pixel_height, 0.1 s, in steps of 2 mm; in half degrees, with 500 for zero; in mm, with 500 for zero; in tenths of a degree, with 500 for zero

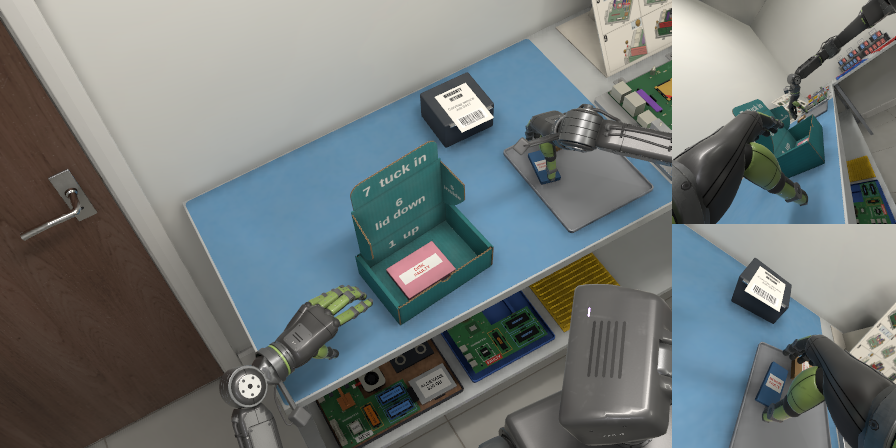R 244 1322 1004, 0 100 1, -23 -1 97, 89, tips 15 -5 125, 21 99 125, 4 99 126, -13 99 122, -28 99 105. L -143 1264 618, 49 75 46, -55 67 -51, 96, tips 15 12 123, 22 -106 124, 4 -106 125, -12 -107 121, -27 -101 104. Base. Camera 2231, -11 83 55, 99 13 0

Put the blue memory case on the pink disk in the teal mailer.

R540155452500500500500t500501500m500500500r500499500l500501500 L348326483t500500500i500500500m500500500r500500500l499497498 B500500500
